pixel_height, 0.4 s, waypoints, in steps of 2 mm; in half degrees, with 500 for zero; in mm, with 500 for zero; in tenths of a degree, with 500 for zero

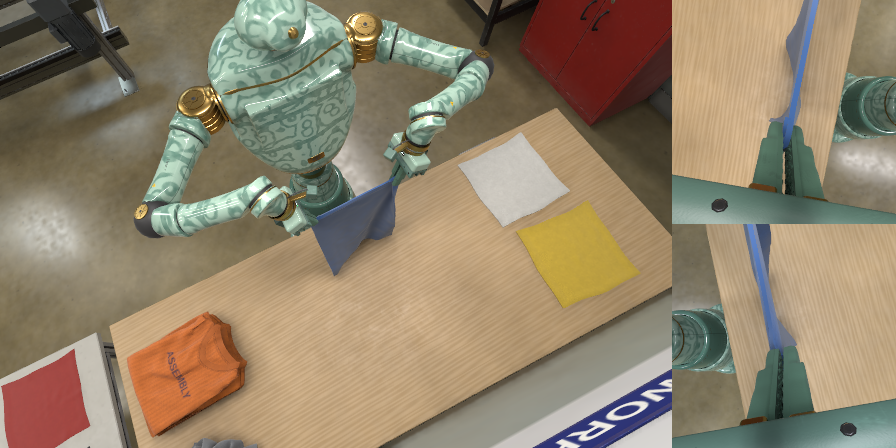R -148 920 366, 39 92 9, 44 -10 -89, 2. L 75 924 477, -31 92 -24, -43 9 90, 5. Base. Camera 2189, -9 93 36, 100 9 0

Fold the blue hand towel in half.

R308216652500501502499 L397172650501500499495 B500500500
